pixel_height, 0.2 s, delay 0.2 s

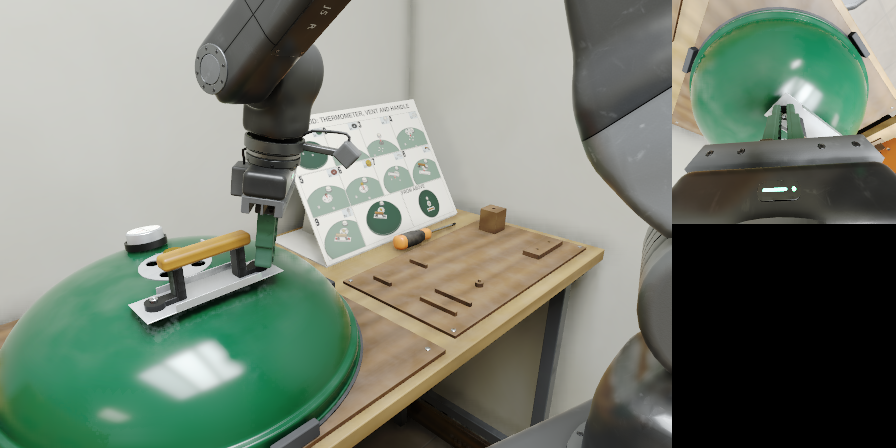R -95 256 561, -15 99 1, -4 0 -100, 7. Camera 410, -1 36 93, 100 2 0

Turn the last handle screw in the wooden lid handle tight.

R263251154499436500515
